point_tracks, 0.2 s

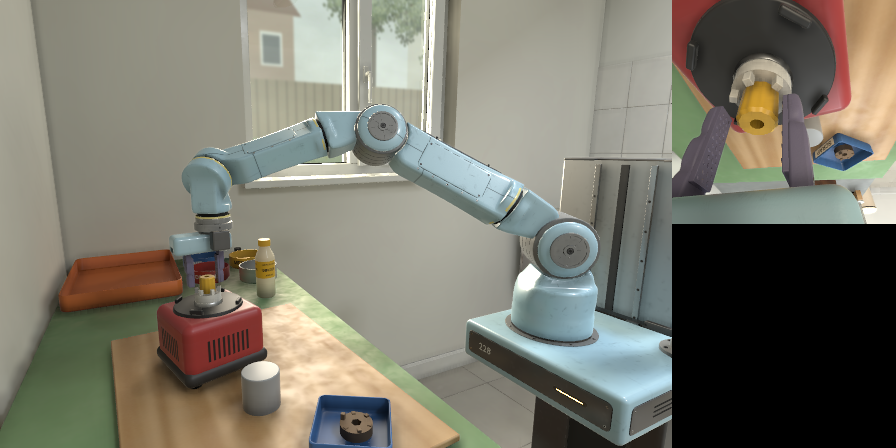R -231 100 790, 0 98 18, 82 -11 56, 43. Base. Camera 1277, -1 -98 -18
0: (211.9, 213.2, 0.769)
1: (199.1, 277.6, 0.773)
2: (231.2, 271.9, 0.808)
base: (0.000, 0.000, 0.000)

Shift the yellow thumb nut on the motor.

0: (210.5, 213.4, 0.769)
1: (208.2, 276.0, 0.783)
2: (220.0, 273.6, 0.798)
